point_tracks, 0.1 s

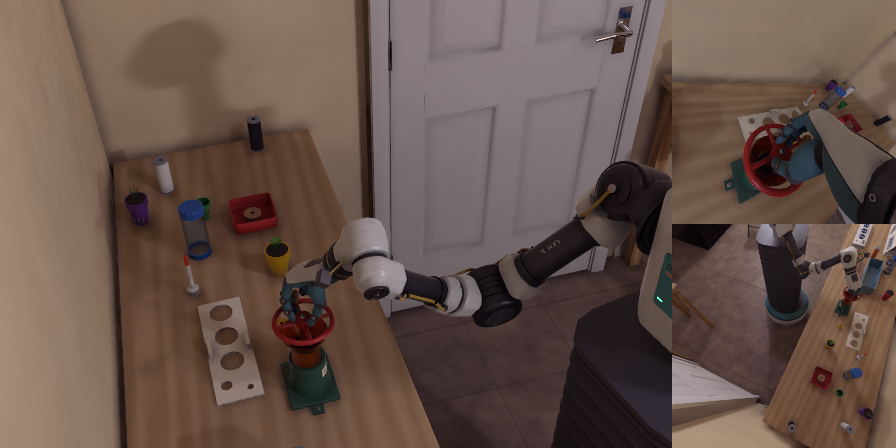R -62 172 1452, -7 86 51, -86 -31 41, 21, tips 16 29 124, 24 64 125, 7 66 125, -10 43 56, -22 42 51. Base. Camera 2097, -5 -76 -64
0: (305.2, 261.6, 1.391)
1: (311.1, 319.1, 1.443)
2: (292.9, 311.2, 1.460)
3: (0.016, 0.029, 0.124)
4: (0.024, 0.064, 0.125)
5: (0.007, 0.066, 0.125)
6: (-0.010, 0.043, 0.056)
7: (-0.022, 0.042, 0.051)
base: (0.000, 0.000, 0.000)

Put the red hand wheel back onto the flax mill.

0: (305.6, 264.8, 1.394)
1: (308.1, 320.6, 1.450)
2: (296.6, 315.6, 1.461)
3: (0.018, 0.048, 0.118)
4: (0.023, 0.056, 0.123)
5: (0.006, 0.056, 0.121)
7: (-0.021, 0.042, 0.051)
